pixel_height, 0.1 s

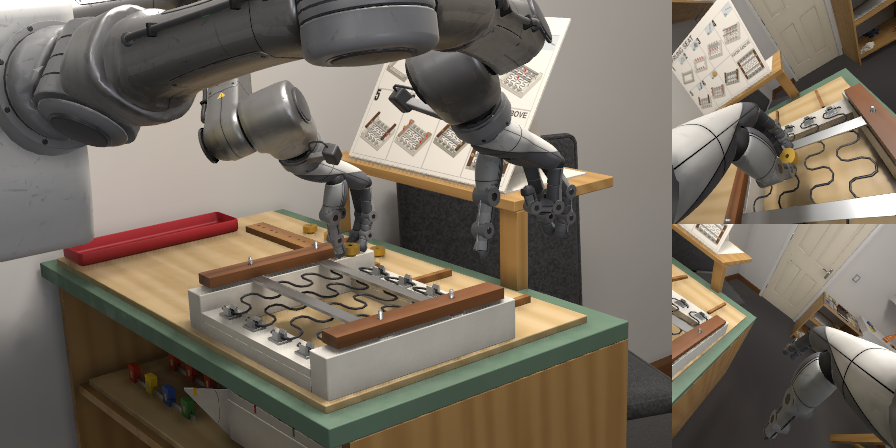R 187 357 1217, 0 100 0, 82 0 57, 104, tips 9 -10 133, 26 112 135, 7 113 135, -11 43 72. L -3 445 1512, 2 100 3, -63 4 -77, 18, tips 15 -32 134, 26 -67 136, 7 -65 135, -11 -47 60. Base. Camera 592, -1 26 96, 100 5 0

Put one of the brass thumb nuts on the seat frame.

R516234235500500500500t500500500r500500501 L357250152500500500485t500484496i498509497m499506497r500500500 B500500500
